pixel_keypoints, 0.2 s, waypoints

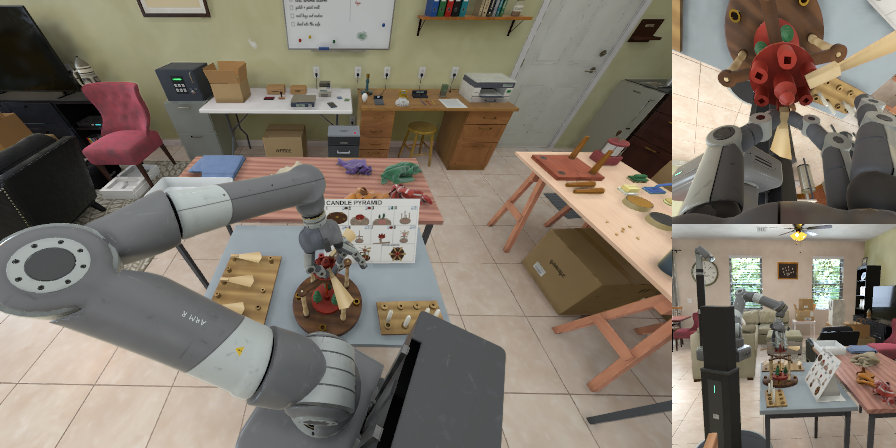R -18 136 705, 19 81 55, 90 -37 22, 5, tips 0 -16 175, 30 100 175, 0 13 177, -30 94 176. Base. Head -61 44. Camera 863, 0 -72 -70

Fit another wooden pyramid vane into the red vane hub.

R484519498490569500496565497t500510496i500500500m500484493r500500500 B500500500
